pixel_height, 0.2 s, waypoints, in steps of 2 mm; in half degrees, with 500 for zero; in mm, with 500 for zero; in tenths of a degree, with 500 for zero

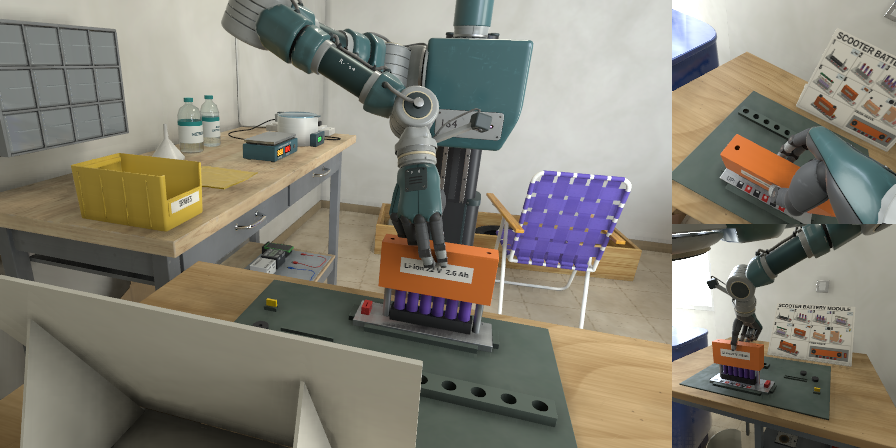R 169 282 647, 29 95 8, -27 16 -95, 31, tips 16 23 124, 24 69 126, 6 70 125, -10 43 56, -22 41 51. Base. Camera 1250, 1 35 94, 100 -4 0

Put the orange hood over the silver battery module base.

R435262474505500500486t502521495i499488497m500489497r500500500l501500500 B500500500
